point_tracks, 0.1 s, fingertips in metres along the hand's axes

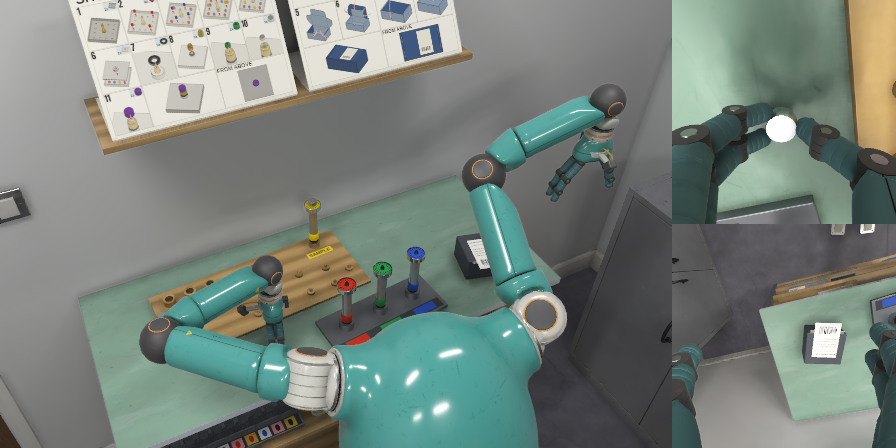R 576 -86 1541, 1 74 67, -96 18 -19, 126, tips 0 -75 146, 12 74 147, -12 74 147. L -158 284 1687, 1 75 67, -21 -65 73, 17, tips 0 17 145, 12 -17 146, -12 -17 146. Base. Camera 1376, -1 -74 -67
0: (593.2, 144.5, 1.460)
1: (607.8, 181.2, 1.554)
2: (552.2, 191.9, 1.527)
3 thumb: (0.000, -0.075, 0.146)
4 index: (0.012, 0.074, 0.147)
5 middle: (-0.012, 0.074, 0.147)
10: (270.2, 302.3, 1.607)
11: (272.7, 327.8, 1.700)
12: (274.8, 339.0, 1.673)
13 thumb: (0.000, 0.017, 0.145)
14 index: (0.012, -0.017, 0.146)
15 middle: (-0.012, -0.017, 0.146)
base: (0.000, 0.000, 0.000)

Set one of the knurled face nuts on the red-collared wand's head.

0: (593.3, 144.5, 1.460)
1: (607.9, 181.2, 1.554)
2: (552.2, 191.9, 1.527)
10: (272.6, 290.1, 1.581)
11: (275.3, 318.8, 1.669)
12: (276.9, 325.5, 1.653)
13 thumb: (0.000, 0.007, 0.141)
14 index: (0.012, -0.010, 0.144)
15 middle: (-0.012, -0.009, 0.143)
